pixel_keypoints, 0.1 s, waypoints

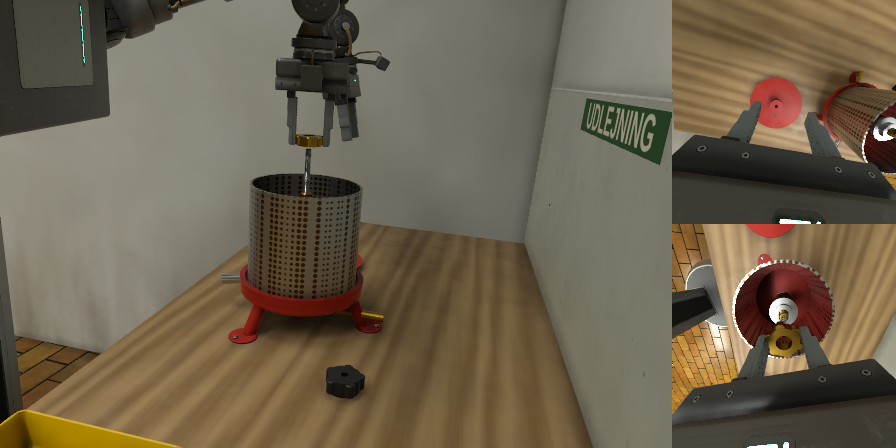R -43 -140 849, -6 96 28, 100 6 2, 44. L 30 -191 1104, 14 96 23, -23 25 -94, 62. Base. Camera 426, 7 -96 -28

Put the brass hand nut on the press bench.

R472233455451352457486356456 L500257467503349465516345465 B500500500
